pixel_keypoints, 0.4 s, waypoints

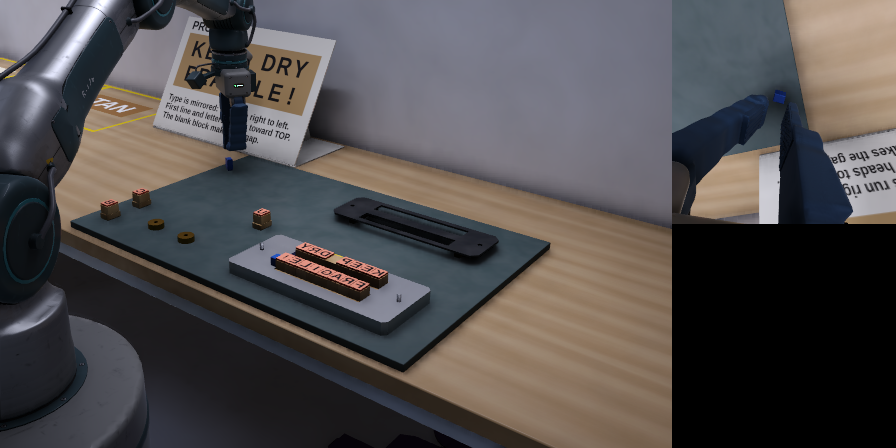R -196 -154 1450, -2 91 41, -37 -39 85, 19. Base. Camera 523, 1 -91 -41

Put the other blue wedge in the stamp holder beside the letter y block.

R395309508400406507395396507 B500500500
